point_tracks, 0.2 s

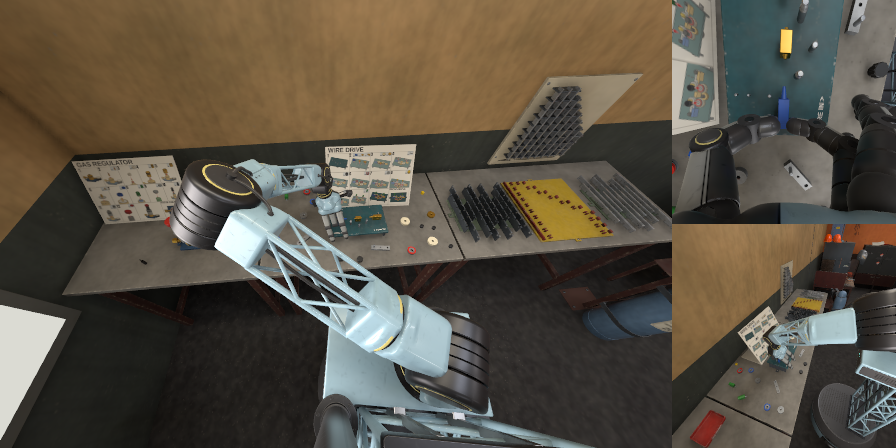R 4 -24 1022, 26 54 80, 9 81 -57, 6, tips 0 -17 158, 30 96 175, 0 13 160, -30 97 175. Base. Camera 1771, 0 -56 -83
0: (328.3, 201.3, 0.926)
1: (335.6, 215.3, 1.030)
2: (336.2, 220.0, 1.015)
3: (0.000, -0.017, 0.158)
4: (0.030, 0.096, 0.175)
5: (0.000, 0.013, 0.160)
6: (-0.030, 0.097, 0.175)
base: (0.000, 0.000, 0.000)

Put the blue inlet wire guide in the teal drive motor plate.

0: (328.2, 201.9, 0.930)
1: (335.6, 216.4, 1.032)
2: (336.0, 219.9, 1.020)
3: (0.000, -0.012, 0.155)
4: (0.030, 0.096, 0.176)
5: (0.000, 0.006, 0.157)
6: (-0.030, 0.096, 0.176)
